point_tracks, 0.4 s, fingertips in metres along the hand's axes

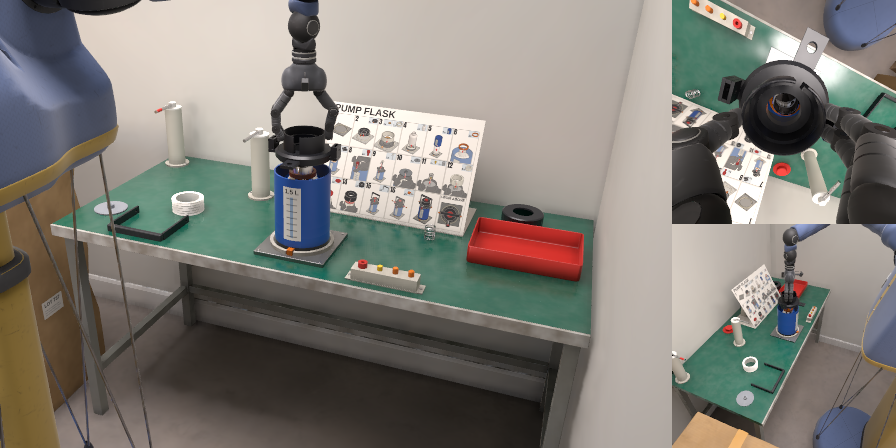R -81 -235 1697, -2 90 43, -100 -1 -2, 98, tips 0 -62 177, 15 58 178, -15 59 178. Base. Camera 846, 2 -90 -43
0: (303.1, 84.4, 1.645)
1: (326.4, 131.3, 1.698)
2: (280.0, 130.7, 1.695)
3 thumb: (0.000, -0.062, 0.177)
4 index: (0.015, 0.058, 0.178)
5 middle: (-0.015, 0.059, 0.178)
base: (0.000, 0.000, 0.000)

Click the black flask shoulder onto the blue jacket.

0: (302.3, 86.7, 1.647)
1: (322.3, 133.6, 1.701)
2: (281.6, 132.7, 1.697)
3 thumb: (0.000, -0.029, 0.174)
4 index: (0.015, 0.033, 0.176)
5 middle: (-0.015, 0.032, 0.176)
